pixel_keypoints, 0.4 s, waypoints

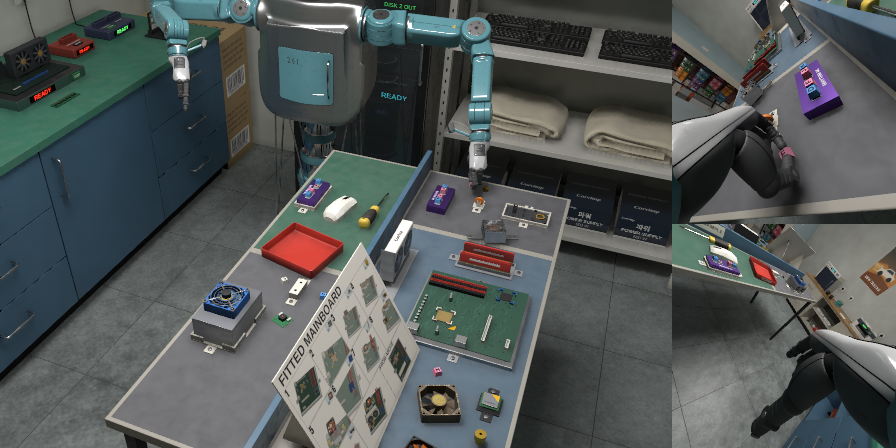R -484 -403 2246, 0 82 58, 11 58 -81, 72, tips 15 -12 123, 15 106 124, 6 44 74. L 419 -116 2132, -1 81 58, 2 -58 81, 4, tips 18 -33 107, 18 -59 108, 7 -44 64. Base. Camera 1987, 1 -82 -58

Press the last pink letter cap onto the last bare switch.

R346261500352303502350324498t500501500i500500500m500500500 L625358477620409476621413479t500494497i501507497m500500499 B500500500
